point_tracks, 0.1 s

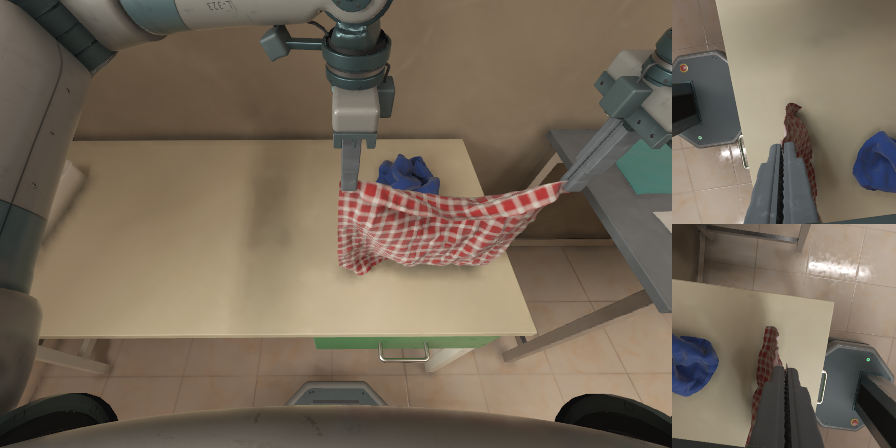R 371 -67 455, 1 57 82, -1 82 -57, 2. L 21 -68 456, 0 57 82, 1 -82 57, 2. Base. Head 0 55. Camera 1511, 0 -57 -82
0: (638.2, 111.7, 0.357)
1: (570.0, 174.9, 0.461)
2: (576.5, 185.3, 0.449)
10: (351.8, 111.4, 0.358)
11: (348.1, 174.4, 0.462)
12: (348.3, 184.8, 0.450)
base: (0.000, 0.000, 0.000)
head: (0.001, 0.959)

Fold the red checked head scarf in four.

0: (654.1, 94.9, 0.339)
1: (579.6, 164.8, 0.443)
2: (586.4, 174.9, 0.431)
10: (352.9, 94.3, 0.340)
11: (348.7, 164.2, 0.444)
12: (349.0, 174.1, 0.432)
head: (0.004, 0.958)
